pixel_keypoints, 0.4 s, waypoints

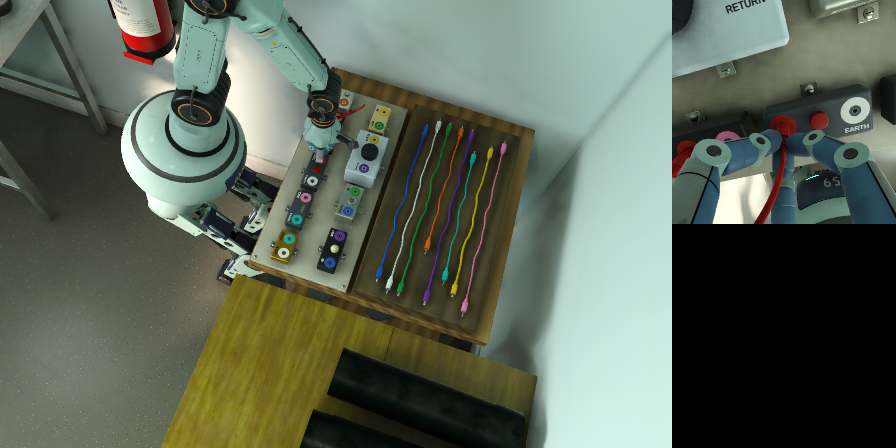R -40 -186 1575, -6 43 90, -89 38 -24, 1, tips 0 -11 146, 7 7 145, -5 2 144. Base. Camera 2196, 8 -42 -90

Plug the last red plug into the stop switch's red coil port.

R487352497486390497482392498t500513494i486489491m513493492 B500500500
